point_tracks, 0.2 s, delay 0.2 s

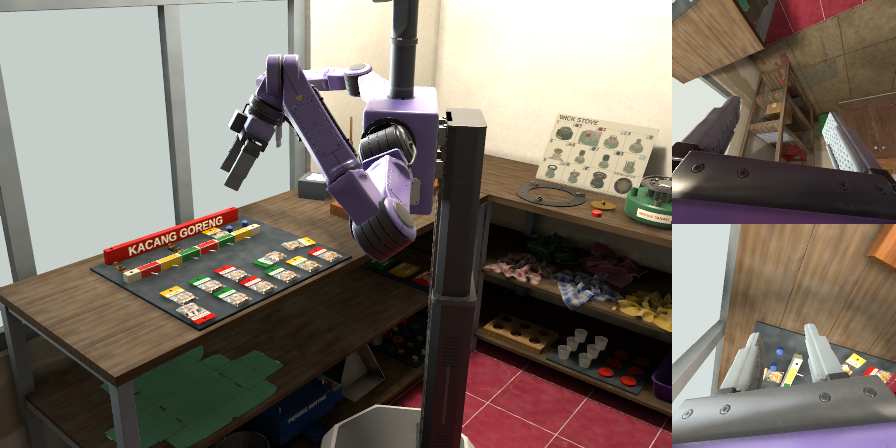R -231 -288 2306, -1 93 37, 98 9 -19, 46. L -200 -96 1239, -50 84 22, 22 37 -90, 94. Base. Camera 1621, 1 -93 -37
0: (269.0, 108.3, 2.262)
1: (261.0, 141.3, 2.312)
2: (278.9, 142.5, 2.300)
10: (260.0, 117.8, 1.213)
11: (232.5, 182.1, 1.187)
12: (227.9, 164.3, 1.290)
base: (0.000, 0.000, 0.000)

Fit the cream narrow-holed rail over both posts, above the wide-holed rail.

0: (269.1, 108.2, 2.262)
1: (261.0, 141.3, 2.312)
2: (279.0, 142.5, 2.300)
10: (260.3, 117.8, 1.212)
11: (232.8, 182.1, 1.187)
12: (228.2, 164.4, 1.290)
base: (-0.001, 0.000, 0.221)
